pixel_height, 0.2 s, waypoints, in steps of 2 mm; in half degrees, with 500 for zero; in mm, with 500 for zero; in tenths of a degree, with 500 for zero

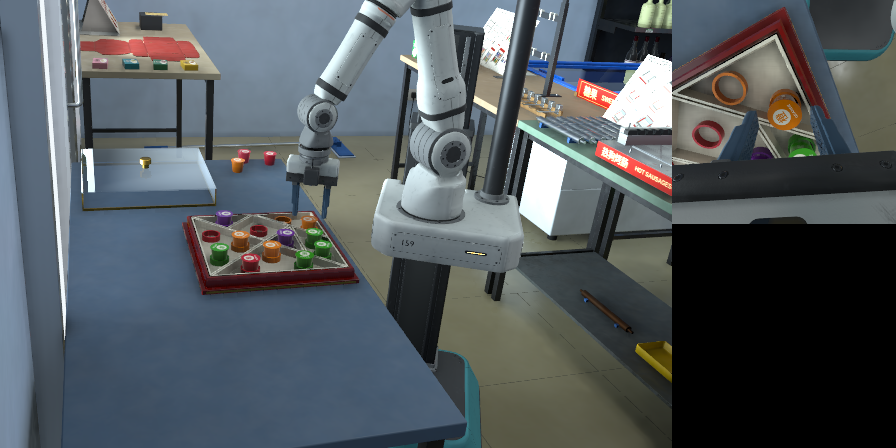R -2 630 1488, 0 100 0, 100 0 -6, 54. Base. Camera 1478, 4 40 91, 100 -9 0

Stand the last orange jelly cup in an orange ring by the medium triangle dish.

R304196435499500500500 B500500500
